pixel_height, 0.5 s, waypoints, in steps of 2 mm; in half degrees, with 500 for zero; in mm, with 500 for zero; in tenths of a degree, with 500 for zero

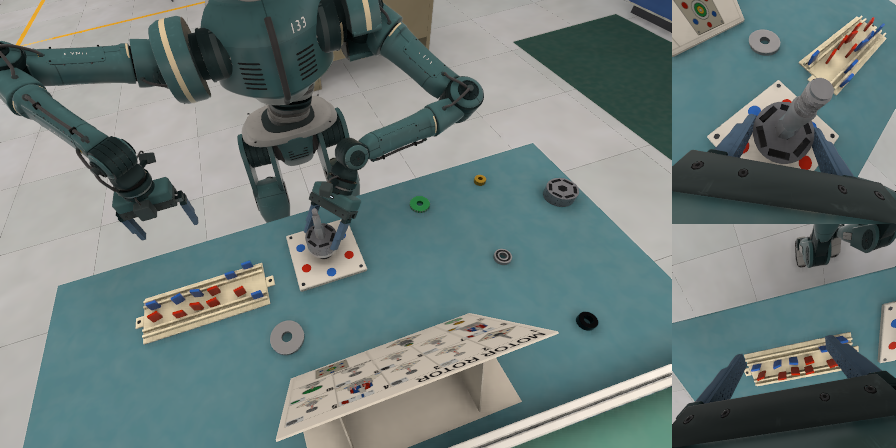R -453 610 495, 0 100 0, 96 0 28, 110. L -112 696 502, -42 76 -51, -77 0 64, 75. Base. Camera 1591, -9 79 61, 99 11 0

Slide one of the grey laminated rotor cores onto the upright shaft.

R167225491500500500500 L321235448500500500517 B500500500
